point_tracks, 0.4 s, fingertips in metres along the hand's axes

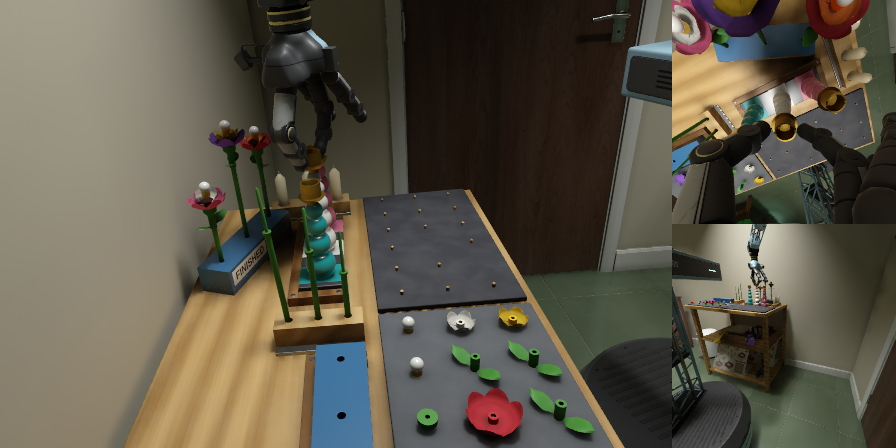R -41 -118 782, 12 86 49, 46 -49 74, 35, tips 0 -30 176, 30 124 157, 0 28 178, -30 125 157. Base. Camera 1252, -10 -88 -46
0: (296.9, 69.7, 0.722)
1: (299.8, 154.5, 0.761)
2: (317.6, 141.1, 0.802)
3 thumb: (0.000, -0.030, 0.176)
4 index: (0.030, 0.124, 0.157)
5 middle: (0.000, 0.028, 0.178)
6 ring: (-0.030, 0.125, 0.157)
base: (0.000, 0.000, 0.000)

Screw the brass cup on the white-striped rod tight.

0: (300.2, 68.8, 0.721)
1: (311.4, 153.6, 0.757)
2: (307.9, 140.9, 0.805)
3 thumb: (0.000, -0.030, 0.175)
4 index: (0.030, 0.124, 0.158)
5 middle: (0.000, 0.029, 0.178)
6 ring: (-0.030, 0.124, 0.157)
